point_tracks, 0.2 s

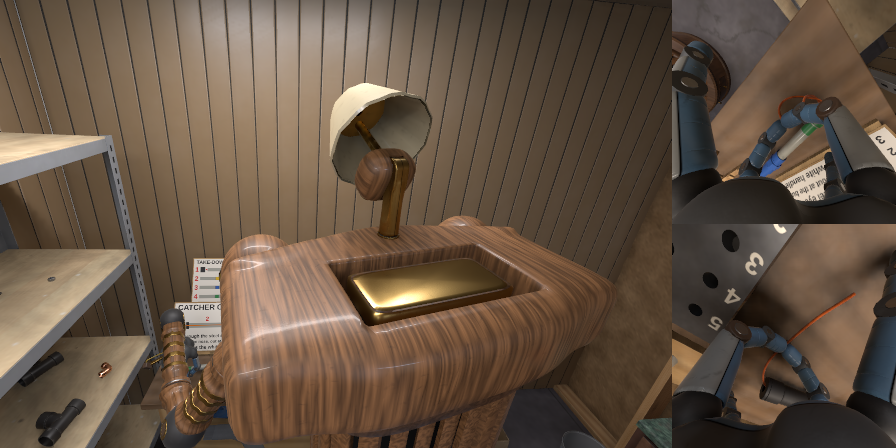R 84 616 1450, -5 92 39, -100 -3 -7, 0, tips 0 -8 163, 146 0 157, 0 9 163, -146 0 157. L -607 605 1249, -6 92 40, -100 -2 -10, 0, tips 0 8 163, 122 0 174, 0 -8 163, -122 0 174. Base. Camera 1127, 5 -92 -39
0: (355.1, 336.4, 1.404)
1: (355.4, 356.7, 1.451)
2: (351.0, 356.7, 1.450)
3: (0.000, -0.008, 0.163)
4: (0.146, 0.000, 0.157)
5: (0.000, 0.009, 0.163)
6: (-0.146, 0.000, 0.157)
10: (177.8, 352.7, 1.202)
11: (179.4, 375.5, 1.248)
12: (184.7, 375.4, 1.250)
13: (0.000, 0.008, 0.163)
14: (0.122, 0.000, 0.174)
15: (0.000, -0.008, 0.163)
16: (-0.122, 0.000, 0.174)
base: (0.000, 0.000, 0.000)

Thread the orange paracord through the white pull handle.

0: (355.2, 336.5, 1.404)
1: (355.4, 356.8, 1.451)
2: (351.1, 356.8, 1.450)
3: (0.000, -0.006, 0.161)
4: (0.143, 0.000, 0.160)
5: (0.000, 0.005, 0.161)
6: (-0.144, 0.000, 0.160)
10: (177.6, 347.4, 1.199)
11: (179.4, 370.8, 1.244)
12: (184.8, 370.3, 1.248)
13: (0.000, 0.004, 0.160)
15: (0.000, -0.003, 0.160)
